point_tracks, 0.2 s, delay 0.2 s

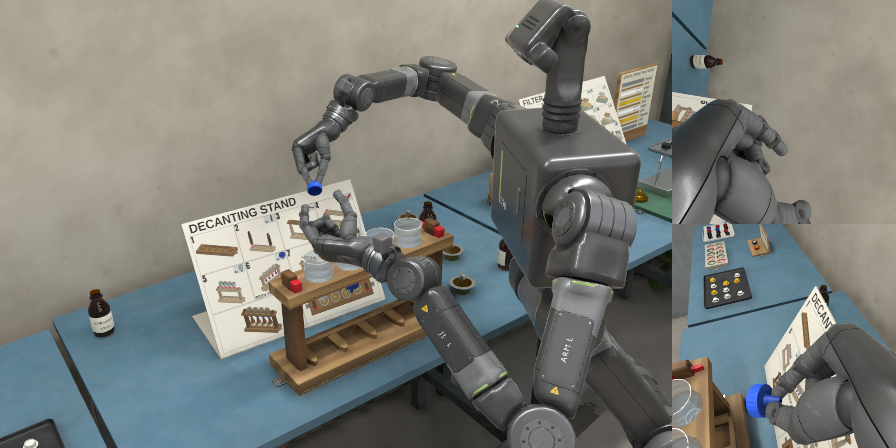R -49 -92 1434, 8 97 -21, -100 9 3, 0, tips 15 36 124, 16 54 126, 6 45 63, -10 42 56, -22 42 51. L -25 -35 1202, -27 -81 53, 91 -39 -14, 30, tips 15 -15 125, 15 -78 126, 7 -44 74, -10 -40 66, -21 -39 60. Base. Camera 910, -4 -89 -45
0: (307.8, 126.0, 1.460)
1: (316.7, 179.0, 1.434)
2: (307.3, 179.9, 1.435)
3: (0.015, 0.036, 0.124)
4: (0.016, 0.054, 0.126)
5: (0.006, 0.045, 0.063)
6: (-0.010, 0.042, 0.056)
7: (-0.022, 0.042, 0.051)
10: (339.3, 259.8, 1.138)
11: (333.9, 197.7, 1.199)
12: (308.1, 208.9, 1.205)
13: (0.015, -0.015, 0.125)
14: (0.015, -0.078, 0.126)
15: (0.007, -0.044, 0.074)
16: (-0.010, -0.040, 0.066)
17: (-0.021, -0.039, 0.060)
base: (0.000, 0.000, 0.000)

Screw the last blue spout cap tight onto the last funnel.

0: (310.3, 135.7, 1.453)
1: (318.1, 181.3, 1.391)
2: (308.5, 182.7, 1.393)
3: (0.017, 0.048, 0.120)
4: (0.019, 0.042, 0.121)
5: (0.006, 0.044, 0.063)
6: (-0.011, 0.042, 0.056)
10: (339.6, 259.5, 1.139)
11: (334.2, 197.5, 1.199)
12: (308.4, 208.7, 1.206)
